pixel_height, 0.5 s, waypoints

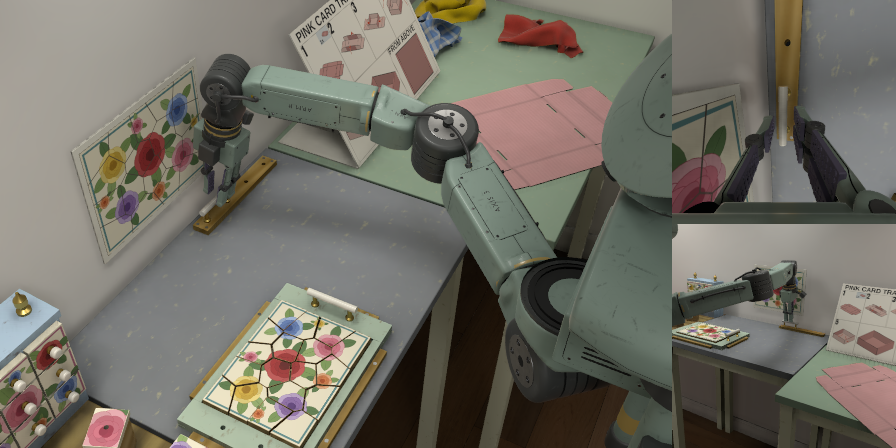R -223 906 1093, -18 98 10, 86 20 -46, 24. Base. Camera 976, 0 67 74, 100 1 0

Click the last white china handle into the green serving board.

R215197044500501500500 B500500500
